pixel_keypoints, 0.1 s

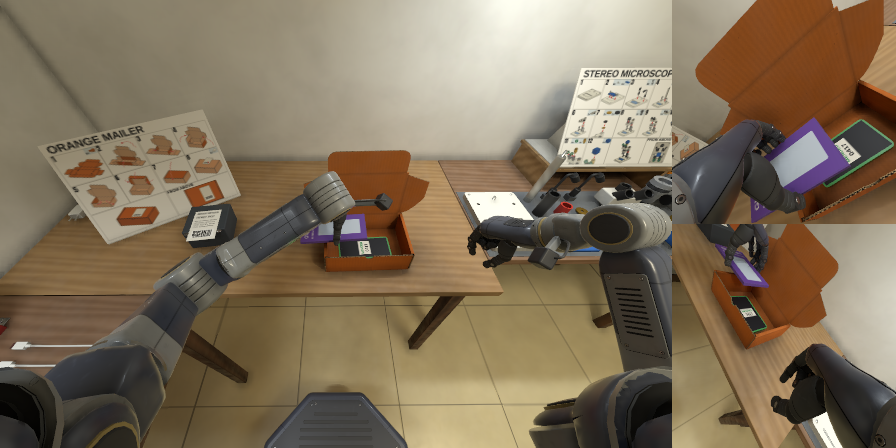R 329 74 548, 0 67 75, -50 -65 58, 12, tips 15 28 124, 15 65 125, 6 43 75, -10 40 66, -22 39 60. L 0 5 630, 0 65 76, 3 76 -65, 81, tips 15 1 124, 22 -95 126, 4 -95 125, -12 -90 121, -27 -89 109. Base. Head 0 48. Camera 1361, 0 -67 -75

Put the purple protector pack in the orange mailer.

R670494500647553504637542497t500500500i500500500m500500500r500500500l500500500 L521449507520519514517482499t501486501i500510501m500505500r500500501l500498499 B500500500 E501500
